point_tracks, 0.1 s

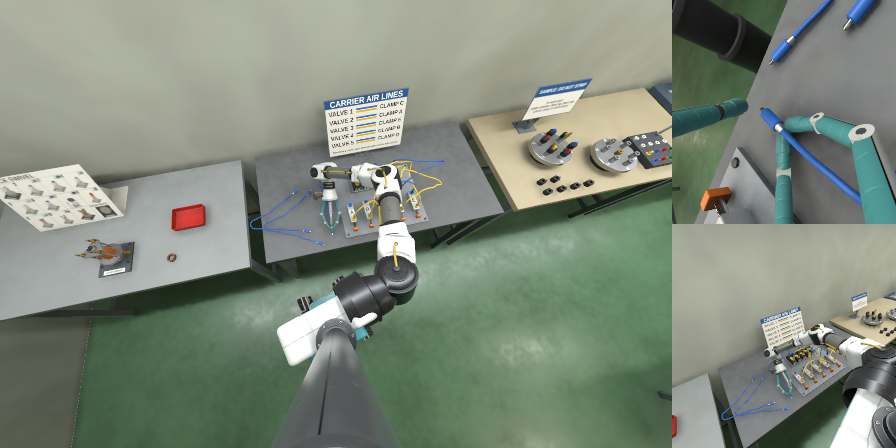R -23 18 1195, 5 96 29, -4 -29 96, 28, tips 0 -47 199, 6 4 199, -6 3 200. Base. Head -28 69. Camera 1140, 0 -36 -93
0: (329.2, 203.9, 1.160)
1: (330.6, 227.8, 1.172)
2: (330.4, 225.0, 1.218)
3: (0.000, -0.047, 0.199)
4: (0.006, 0.004, 0.199)
5: (-0.006, 0.003, 0.200)
base: (0.000, 0.000, 0.000)
head: (-0.482, 1.200)

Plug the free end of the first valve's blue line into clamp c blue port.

0: (329.2, 203.9, 1.160)
1: (330.7, 227.6, 1.174)
2: (330.5, 225.1, 1.216)
3: (0.000, -0.039, 0.200)
4: (0.006, 0.004, 0.200)
5: (-0.006, 0.004, 0.200)
